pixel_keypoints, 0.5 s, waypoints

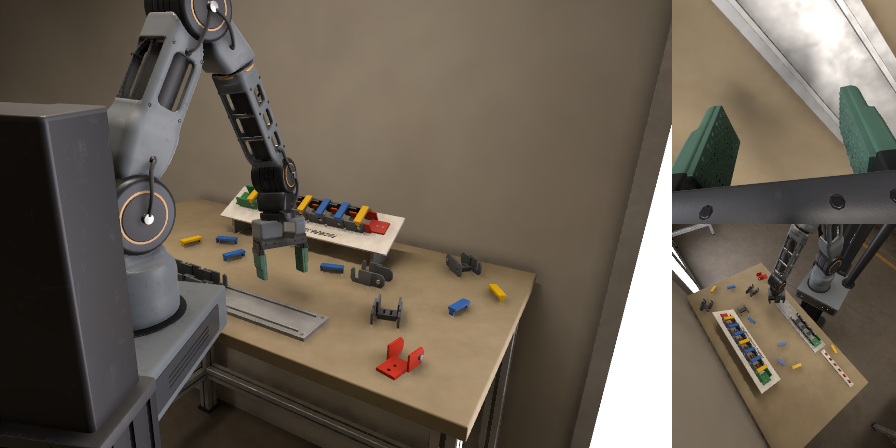R -109 91 980, 7 99 15, -88 13 -47, 75. Base. Camera 489, 3 -95 -33

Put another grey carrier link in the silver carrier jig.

R533491467553584436505578491 B500500500
